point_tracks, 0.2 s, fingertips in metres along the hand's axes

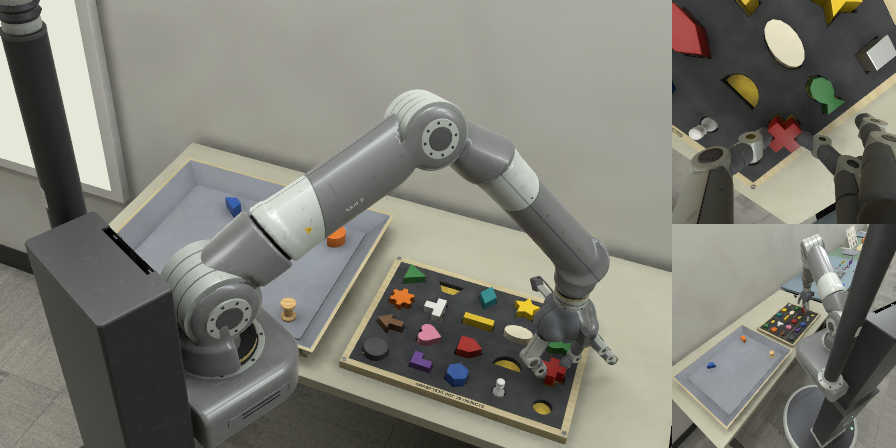R 417 270 1554, 1 77 64, 93 -24 27, 31, tips 0 -28 176, 30 100 174, 0 26 178, -30 111 168. Base. Camera 2042, 2 -77 -64
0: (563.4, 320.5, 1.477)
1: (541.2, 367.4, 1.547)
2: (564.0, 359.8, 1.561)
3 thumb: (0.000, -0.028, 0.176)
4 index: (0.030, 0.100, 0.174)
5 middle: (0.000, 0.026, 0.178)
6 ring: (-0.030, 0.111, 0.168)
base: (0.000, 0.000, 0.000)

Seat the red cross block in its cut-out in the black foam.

0: (562.7, 323.2, 1.481)
1: (543.9, 368.8, 1.553)
2: (560.0, 363.3, 1.563)
3 thumb: (0.000, -0.024, 0.175)
5 middle: (0.000, 0.019, 0.176)
